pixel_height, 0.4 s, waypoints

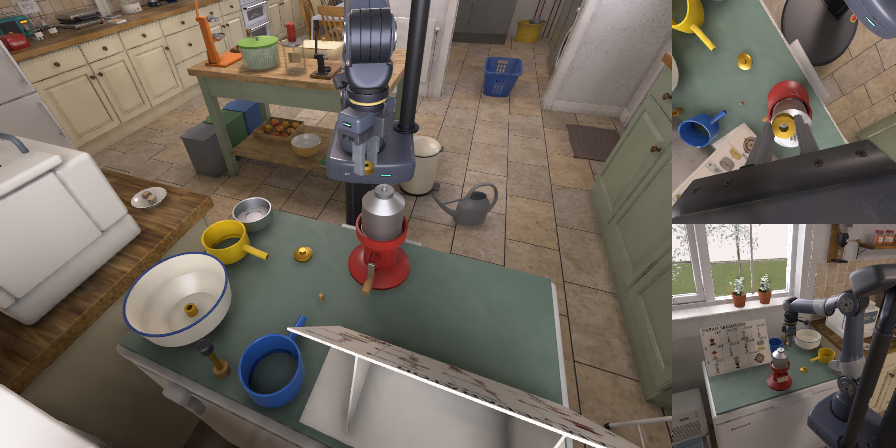R 43 347 531, -1 100 1, 65 0 76, 31. Base. Camera 645, -3 69 72, 100 5 0

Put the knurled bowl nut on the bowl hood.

R381169299500476499469
